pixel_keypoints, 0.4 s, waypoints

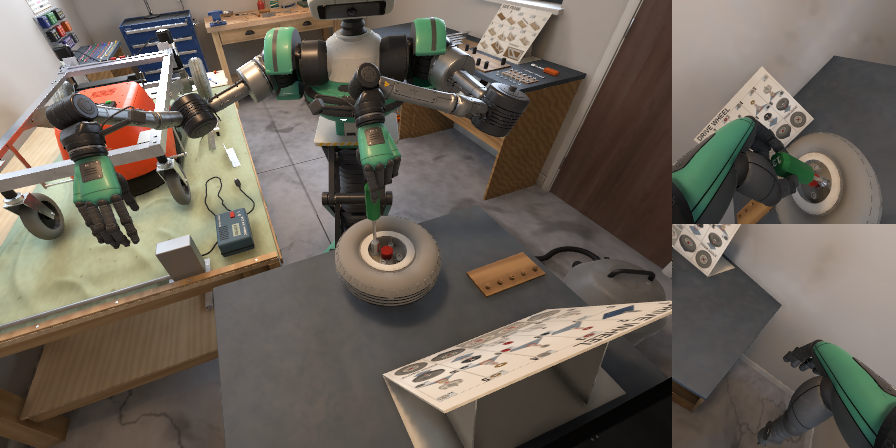R -418 -5 644, 7 73 68, 39 61 -69, 95, tips 15 -8 124, 21 102 126, 4 102 125, -12 103 122, -27 100 104. L 77 -67 669, 11 77 63, -14 -61 78, 14, tips 14 -26 124, 15 -65 125, 7 -45 62, -10 -43 56, -22 -42 51. Base. Camera 690, -7 -72 -69

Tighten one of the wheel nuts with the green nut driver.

R262422500299470503295524497t500499500i500501499m500500500l500501499 L533375506535450496536457513t501486496i502514496m500500500r500500500l501501501 B500500500
